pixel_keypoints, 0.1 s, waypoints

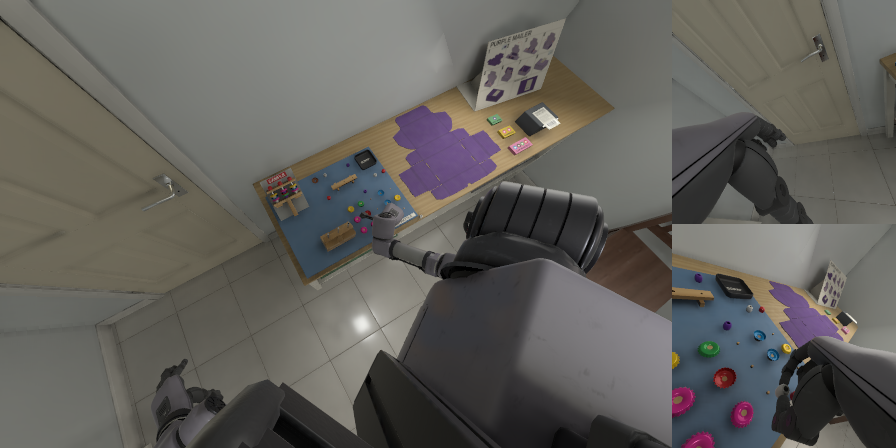R 204 -23 1004, 0 31 95, 57 -78 26, 4, tips 15 32 108, 22 57 109, 5 44 67, -12 41 59, -27 38 54. L -346 392 602, 0 31 95, 86 49 -16, 96, tips 15 12 123, 26 -105 124, 5 -106 125, -16 -106 122, -40 -102 103. Base. Camera 1822, 0 -32 -95

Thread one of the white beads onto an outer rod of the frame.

R542470426537491436537486433t501503499i500497498m500500500r500500501l500500500 L330758500 B500500500
